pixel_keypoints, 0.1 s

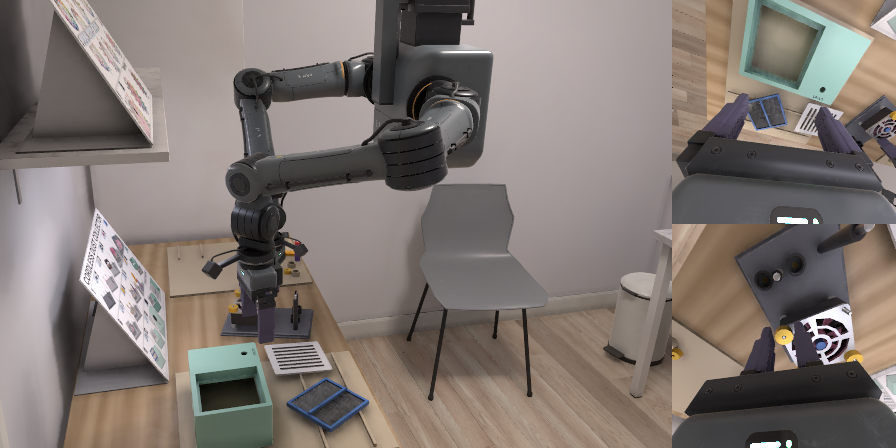R -167 171 1639, -3 93 37, -25 35 -90, 30. L -148 186 1205, -3 93 36, -41 -34 85, 94. Base. Camera 1653, 2 -93 -36

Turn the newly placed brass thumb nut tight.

R434534500434593497434603503 L420559500 B500500500
